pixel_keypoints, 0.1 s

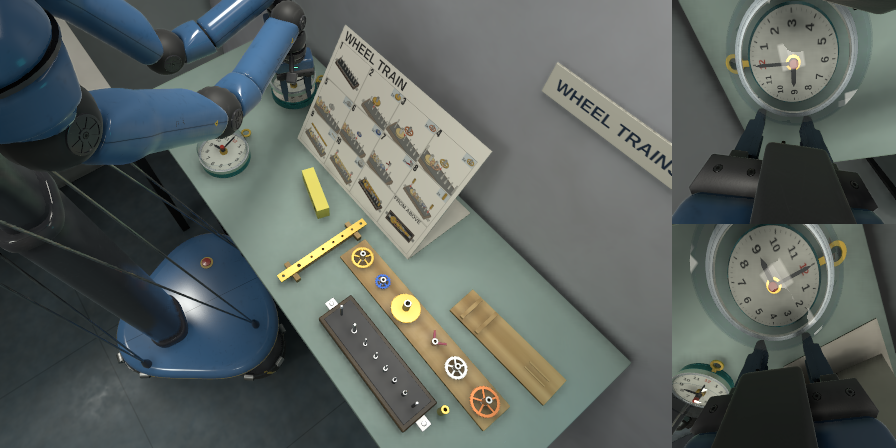R -105 -353 1191, 1 48 88, 98 -19 10, 50. L -139 -482 1255, 2 46 89, -97 21 -9, 50. Base. Camera 955, -1 -47 -88

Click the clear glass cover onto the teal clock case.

R456250504449306505472301504 L446193505440251505461245504 B500500500
